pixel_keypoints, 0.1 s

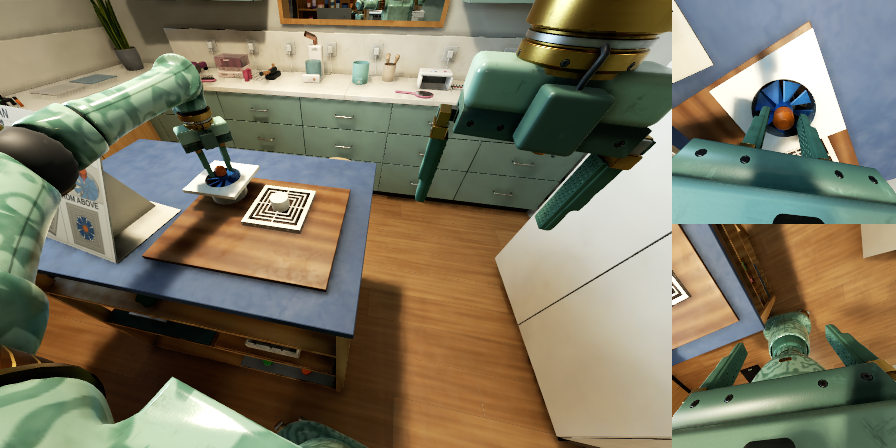R 154 -24 235, 0 69 73, 94 26 -24, 110. L -318 -151 613, 1 69 73, 79 -45 41, 39. Base. Camera 1262, 0 -69 -73

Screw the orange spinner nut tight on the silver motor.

R730258498 L364350499387414488380419511 B500500500
